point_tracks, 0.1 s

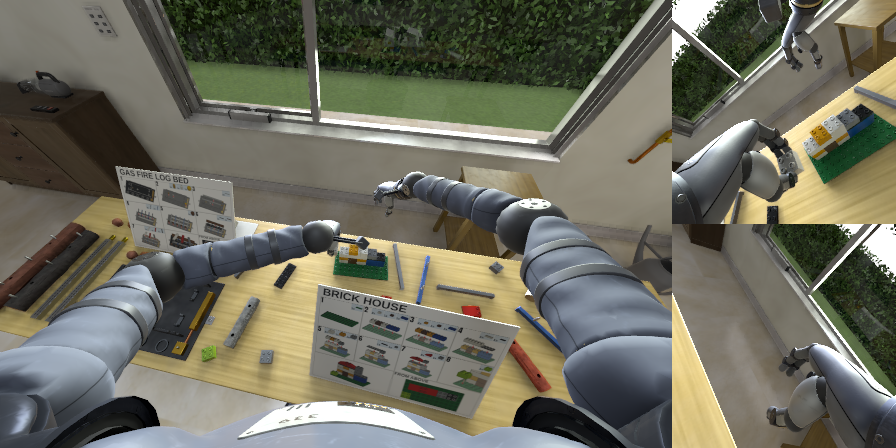R 174 -63 875, -1 62 79, -34 -74 58, 54, tips 15 12 124, 24 81 125, 7 81 125, -10 40 66, -21 39 60. L -11 72 736, -1 63 78, -16 77 -62, 25, tips 16 -27 124, 23 -67 126, 6 -67 125, -10 -43 56, -22 -42 51. Base. Head 0 52. Camera 766, 0 -62 -78
0: (387.8, 181.5, 0.781)
1: (386.5, 213.2, 0.854)
2: (377.5, 199.2, 0.897)
3: (0.015, 0.012, 0.124)
4: (0.024, 0.081, 0.125)
5: (0.007, 0.081, 0.125)
6: (-0.010, 0.040, 0.066)
7: (-0.021, 0.039, 0.060)
10: (331.2, 222.0, 0.643)
11: (330.2, 252.3, 0.722)
12: (332.7, 240.3, 0.750)
13: (0.016, -0.027, 0.124)
14: (0.023, -0.067, 0.126)
15: (0.006, -0.067, 0.125)
16: (-0.010, -0.043, 0.056)
17: (-0.022, -0.042, 0.051)
base: (0.000, 0.000, 0.000)
head: (0.001, 0.900)

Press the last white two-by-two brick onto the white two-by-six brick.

0: (387.8, 181.6, 0.781)
1: (386.5, 213.3, 0.854)
2: (377.5, 199.3, 0.897)
7: (-0.021, 0.039, 0.059)
10: (339.5, 218.4, 0.668)
11: (338.3, 246.0, 0.753)
12: (339.6, 238.2, 0.772)
13: (0.020, -0.066, 0.106)
14: (0.020, -0.043, 0.117)
15: (0.005, -0.047, 0.116)
17: (-0.021, -0.041, 0.051)
